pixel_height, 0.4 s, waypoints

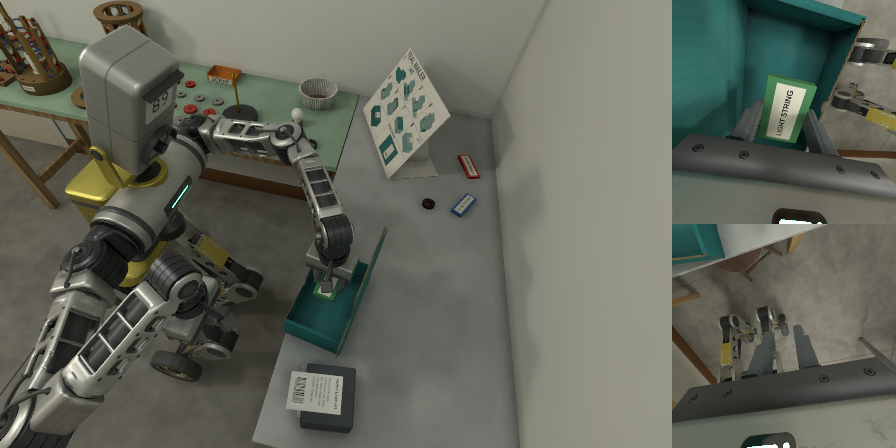R -211 708 274, 0 100 0, -25 0 -97, 26. L 39 788 432, -1 100 0, -93 -1 38, 53. Base. Camera 907, 6 79 61, 100 -7 0

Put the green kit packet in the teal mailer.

R204328199 L327296040499499499494 B500500500
